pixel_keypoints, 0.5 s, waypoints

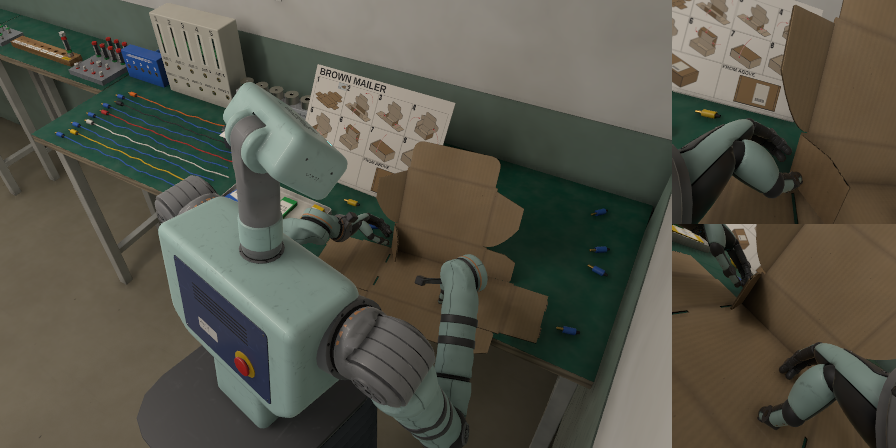R 249 151 1295, -10 67 73, 29 -69 67, 49, tips 13 8 104, 17 70 106, 4 70 104. L 124 32 1384, 84 51 18, -19 58 -79, 24, tips 12 -22 104, 18 -59 105, 4 -59 105. Base. Camera 1037, -5 -72 -70

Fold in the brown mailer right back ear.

R619552506603619503608582507t500499500i500500499m499502503 L497484456524550469531522478t500512501i500490501m500490501 B500500500
